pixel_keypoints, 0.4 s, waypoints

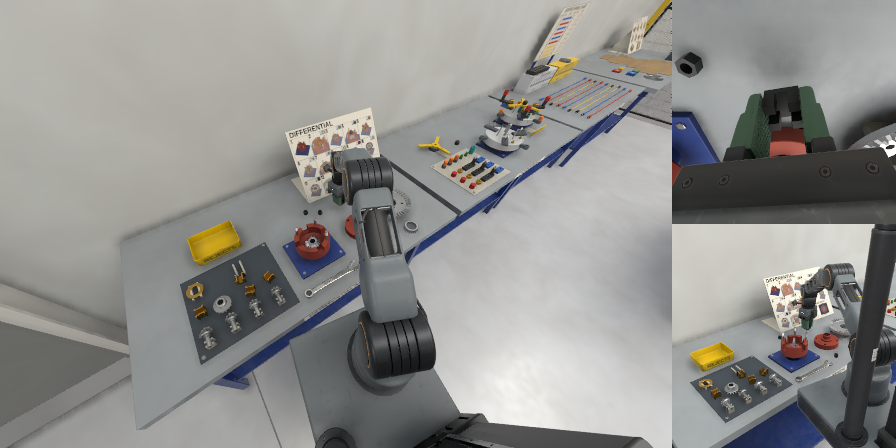R 19 -105 937, 0 62 78, 70 -56 45, 29. Base. Camera 1564, 0 -63 -77

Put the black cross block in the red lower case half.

R501418386499460404502456391 B500500500
